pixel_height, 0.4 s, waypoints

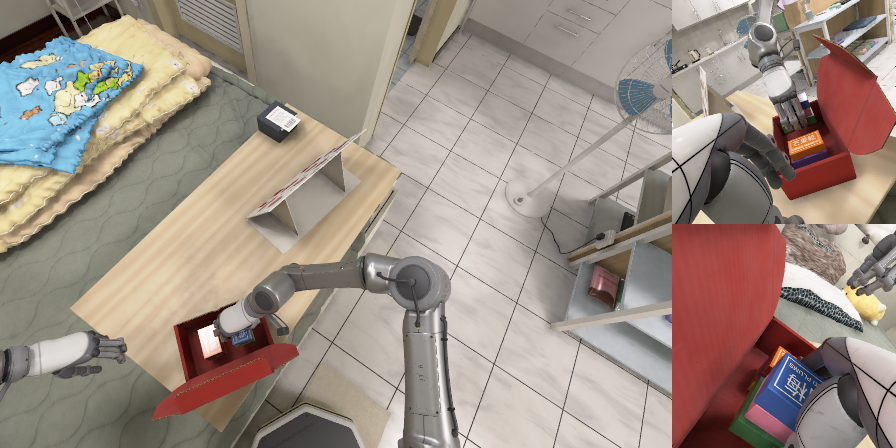R -164 943 108, -2 100 -1, -92 -3 -39, 47, tips 13 18 134, 25 81 136, 7 81 135, -11 81 131. L -434 837 19, 20 97 -12, -83 11 -55, 35, tips 14 -25 134, 25 -76 136, 7 -77 135, -10 -44 71. Base. Camera 1140, 10 90 43, 99 -11 0

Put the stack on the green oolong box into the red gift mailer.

R243331150500501500485t500518497i499491498m500495499r500498500 L106362304500500500499t500500500i500500500m500500500r500500500 B500500500
